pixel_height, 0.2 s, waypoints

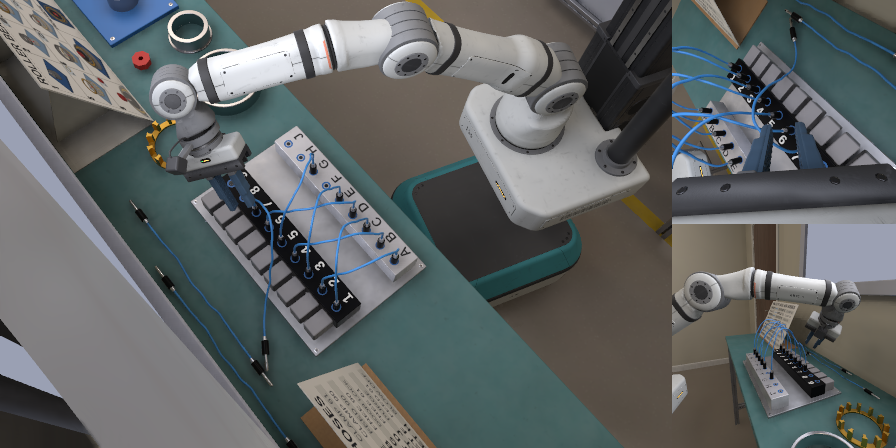R -146 1036 477, 40 79 -46, -90 44 -1, 25. Base. Camera 1195, 2 92 39, 100 -2 0

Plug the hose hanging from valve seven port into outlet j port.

R241213163515540483500 B500500500
